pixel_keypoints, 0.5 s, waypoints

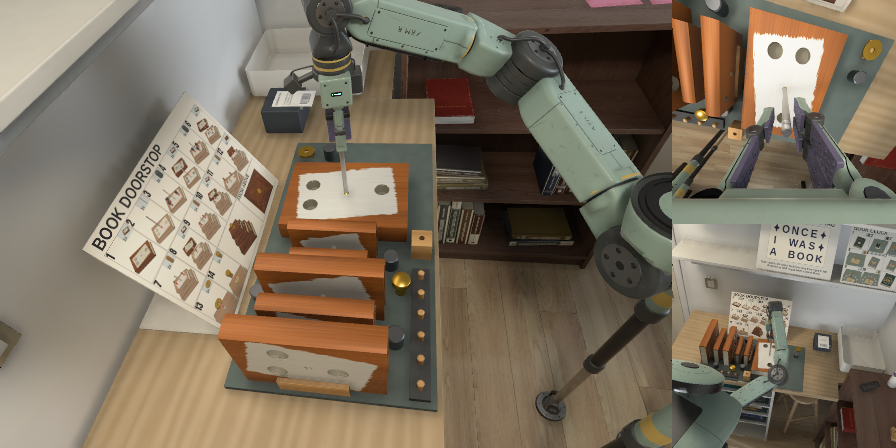R 8 -167 790, 9 64 76, -9 -75 65, 24. Base. Camera 1570, -10 -65 -76

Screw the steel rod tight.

R497286502514373511493366492 B500500500
